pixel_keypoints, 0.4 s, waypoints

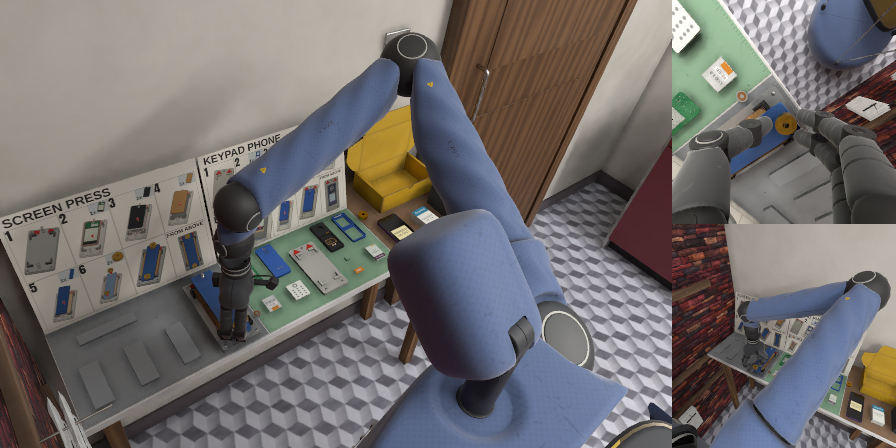R -216 219 1188, -9 72 69, -7 68 -73, 29, tips 0 -27 177, 15 25 178, -15 25 178. Base. Camera 1057, 9 -72 -69

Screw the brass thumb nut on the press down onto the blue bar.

R400593499395632496409657502t500500500i500500500m500500500 B500500500
